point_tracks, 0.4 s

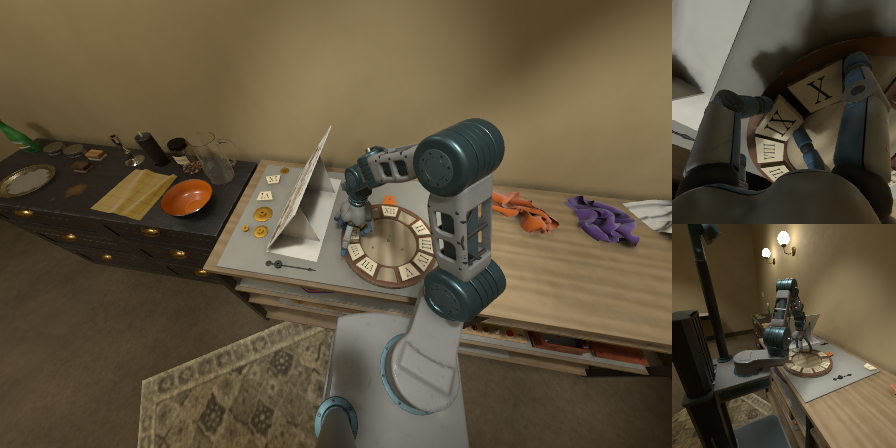R 64 22 820, -2 59 81, 93 31 -21, 45, tips 0 -33 157, 102 0 154, 0 32 157, -103 0 153. Base. Head 10 55. Camera 1558, 0 -57 -82
0: (355.6, 207.8, 0.723)
1: (344.2, 226.2, 0.826)
2: (361.1, 231.9, 0.813)
3: (0.000, -0.033, 0.157)
4: (0.102, 0.000, 0.154)
5: (0.000, 0.032, 0.157)
6: (-0.103, 0.000, 0.153)
base: (0.000, 0.000, 0.000)
head: (0.166, 0.960)

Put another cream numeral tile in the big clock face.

0: (355.6, 209.3, 0.728)
1: (346.2, 228.0, 0.830)
2: (359.2, 232.3, 0.820)
3: (0.000, -0.032, 0.157)
5: (0.000, 0.030, 0.157)
6: (-0.102, 0.000, 0.153)
